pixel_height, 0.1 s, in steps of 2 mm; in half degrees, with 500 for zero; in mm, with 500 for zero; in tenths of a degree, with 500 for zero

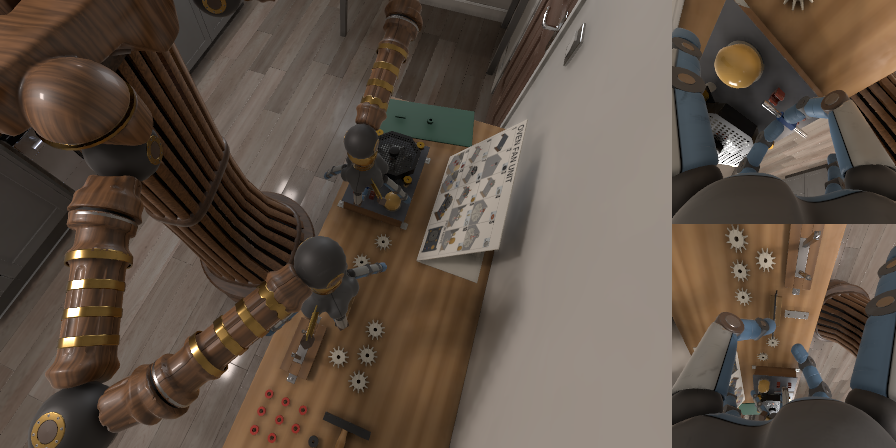R -34 802 168, 0 100 0, -49 0 87, 40, tips 0 -30 179, 144 0 159, 0 30 179, -146 0 157. L 78 953 547, 11 99 12, -36 15 -92, 8, tips 0 14 162, 132 0 169, 0 -14 162, -131 0 168. Base. Camera 1938, -2 91 41, 100 2 0

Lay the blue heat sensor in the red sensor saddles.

R326298568500500500499t500500500i502500498m500500500r500500500 L365189487499500500497t500499499i500500500m500502499r500500500 B500500500
